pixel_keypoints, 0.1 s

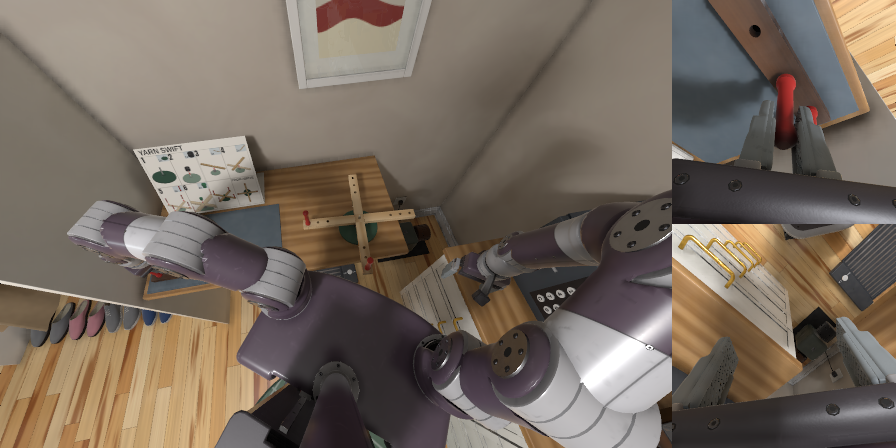R 361 159 632, -1 48 88, -91 -37 19, 94. L -625 152 809, -18 36 91, -52 75 -40, 21. Base. Camera 879, -1 -47 -88

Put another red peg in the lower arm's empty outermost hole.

R652563500 L303544469322560479327553468 B500500500
